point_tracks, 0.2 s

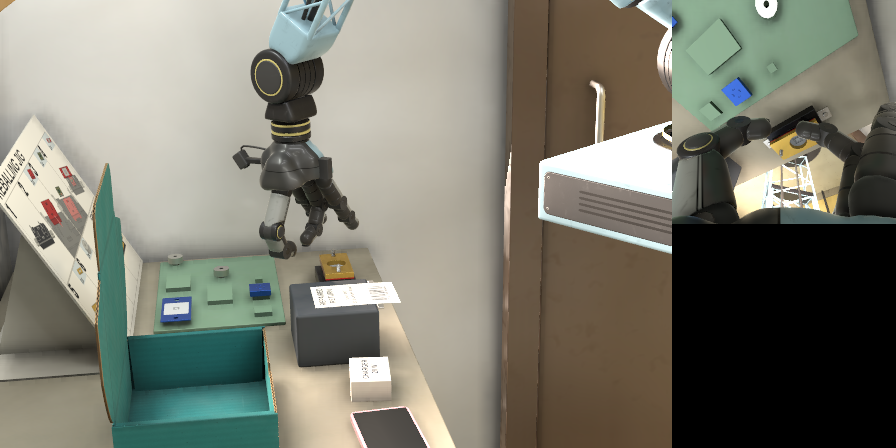R -58 38 1739, 5 95 32, 49 -30 82, 29, tips 0 -28 157, 30 122 160, 0 25 159, -30 121 161. Camera 642, -3 -95 -31
0: (292.7, 173.6, 1.701)
1: (289.0, 252.9, 1.719)
2: (305.5, 242.7, 1.760)
3: (0.000, -0.028, 0.157)
4: (0.030, 0.122, 0.160)
5: (0.000, 0.025, 0.159)
6: (-0.030, 0.121, 0.161)

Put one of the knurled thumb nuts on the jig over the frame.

0: (274.2, 173.4, 1.706)
1: (276.4, 252.9, 1.721)
2: (279.5, 242.4, 1.767)
3: (0.000, -0.026, 0.156)
4: (0.030, 0.124, 0.158)
5: (0.000, 0.021, 0.158)
6: (-0.030, 0.124, 0.157)
